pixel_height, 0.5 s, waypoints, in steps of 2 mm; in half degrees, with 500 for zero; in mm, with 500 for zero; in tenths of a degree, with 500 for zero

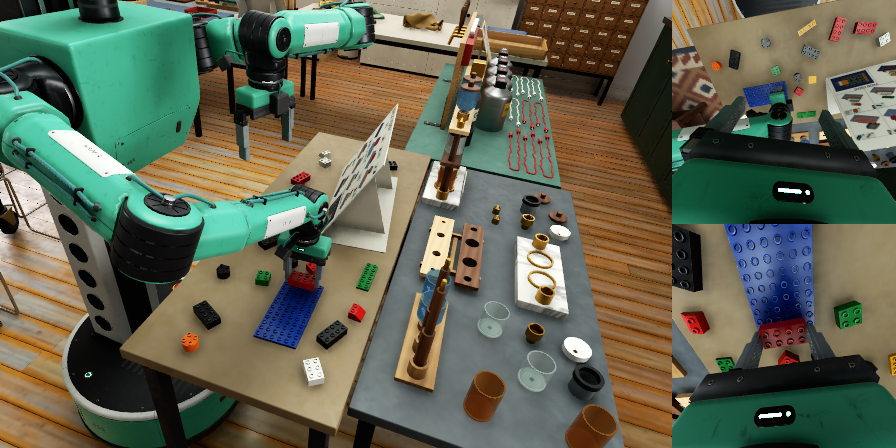R -22 711 748, 0 100 1, -96 0 27, 62. L -110 402 807, 0 100 0, 60 0 80, 110. Base. Camera 1475, 5 59 81, 100 -8 0

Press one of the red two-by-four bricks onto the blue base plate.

R302278380500500500490 L265143536500500500500 B500500500
